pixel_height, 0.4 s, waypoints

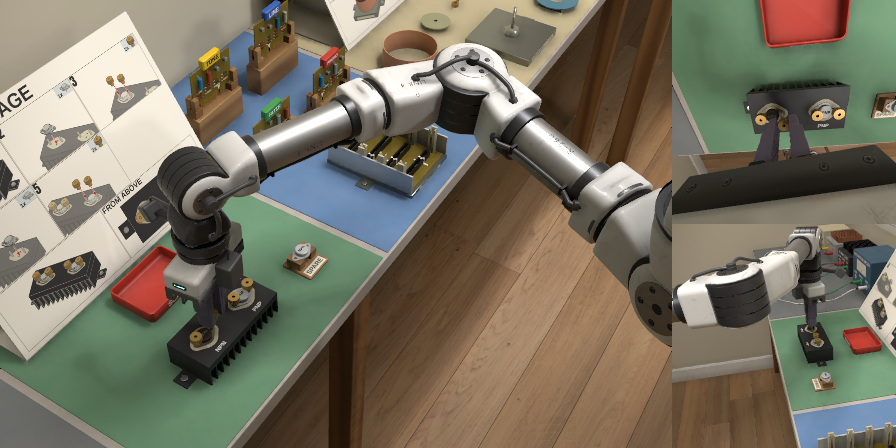R -153 907 745, 0 100 0, 41 0 91, 15. Base. Camera 984, 1 71 71, 100 -1 0

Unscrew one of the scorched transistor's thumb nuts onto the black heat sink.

R232310071500612500485 B499500500
